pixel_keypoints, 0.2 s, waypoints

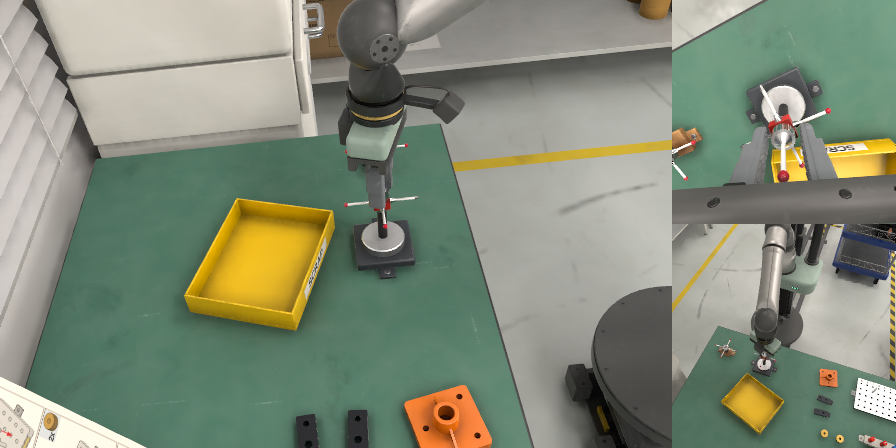R 58 -45 867, 8 71 70, -28 69 -66, 30. Camera 696, -8 -71 -70

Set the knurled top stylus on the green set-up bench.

R540332501555431496531462506
